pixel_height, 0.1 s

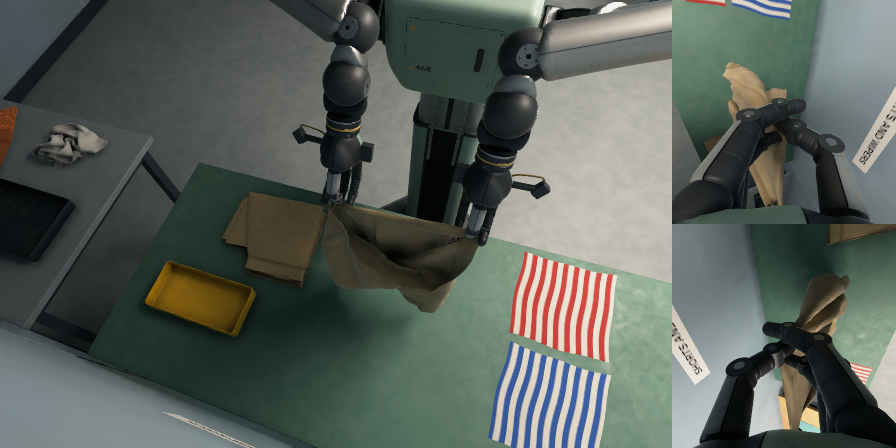R -68 726 441, -15 91 -40, 30 42 85, 0, tips 0 2 141, 23 -13 140, 0 17 148, -23 5 145. L 172 728 357, -14 91 -39, -31 -41 -86, 0, tips 0 -1 140, 23 14 139, 0 -14 150, -23 -6 144. Base. Camera 1280, -9 88 47, 100 10 0

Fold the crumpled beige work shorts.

R336199553500500500501t500517489i500501500m500478491r500491496 L470232552500500500500t500485490i500500500m500526488r500506498 B500500500
